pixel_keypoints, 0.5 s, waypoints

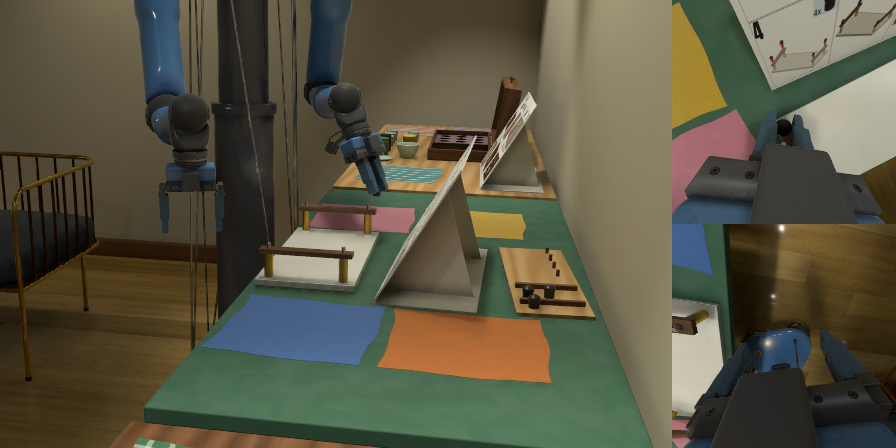R -285 2 1620, -2 97 26, -99 3 -17, 94. L 97 -87 1909, 34 94 -5, -73 23 -65, 21. Base. Camera 1338, 2 -97 -26

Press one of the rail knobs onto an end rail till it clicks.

R355412500 L514378510529447507535446501 B500500500
